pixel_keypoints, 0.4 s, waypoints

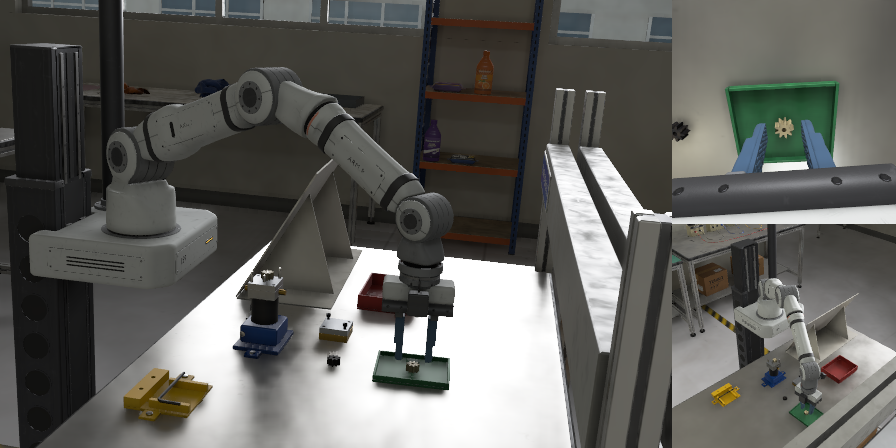R 125 206 1280, -5 97 25, 99 7 -9, 36. Base. Camera 1349, 5 -97 -25

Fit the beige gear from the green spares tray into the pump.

R582593502559695502593700502
